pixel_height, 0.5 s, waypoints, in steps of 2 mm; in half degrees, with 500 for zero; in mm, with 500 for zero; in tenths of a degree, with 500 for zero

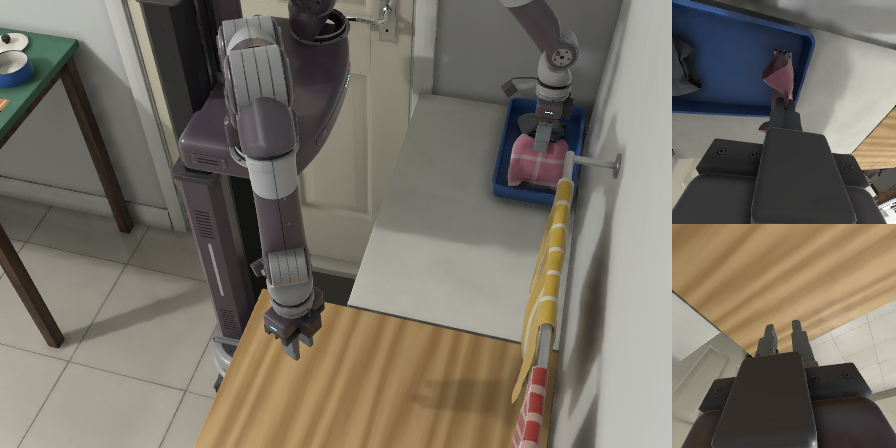R -108 1118 710, 0 100 -1, -64 0 -77, 24. L 394 1138 1210, -4 99 -16, -27 -17 -95, 3. Base. Camera 2070, -3 75 66, 100 4 0

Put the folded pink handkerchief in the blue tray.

R298344476 L540141439481500505497 B500500500
